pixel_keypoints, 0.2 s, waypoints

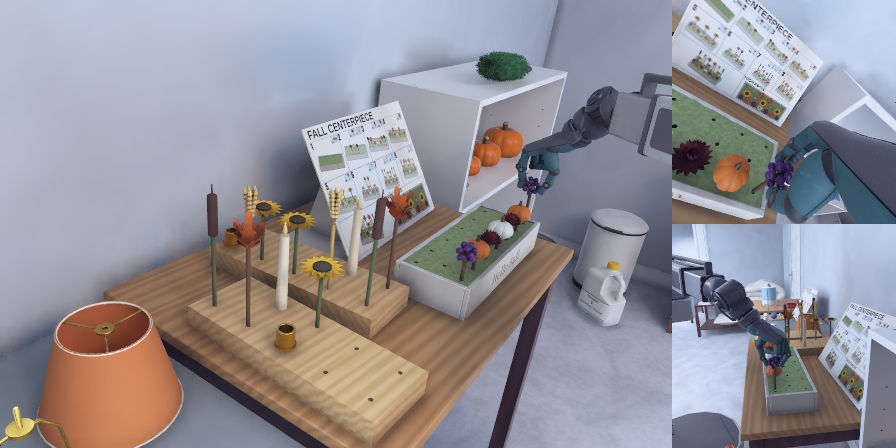R 442 -88 1258, -8 90 43, -65 -38 66, 31, tips 15 23 122, 24 69 124, 6 68 123, -8 30 74, -18 32 67. Base. Camera 579, 9 -90 -42

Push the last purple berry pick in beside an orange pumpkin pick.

R705369505699449509686441501t501505499i499496500m500498500r500500499l500500501 B500500500
